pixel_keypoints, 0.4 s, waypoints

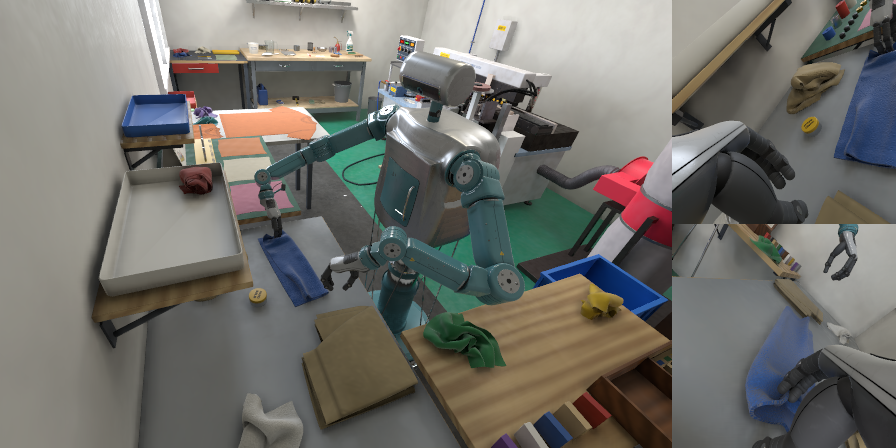R -251 28 1335, -2 87 49, 39 46 -80, 56, tips 16 11 125, 21 82 125, 4 82 125. L 7 174 907, -16 79 60, 98 17 4, 24, tips 15 -27 124, 21 -66 125, 4 -67 125. Base. Camera 860, 7 -80 -59

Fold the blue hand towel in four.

R437467495437499494441511502t500501500i501498501m500498500 L509544501511592501493588500t500500500i500500500m500500500 B500500500
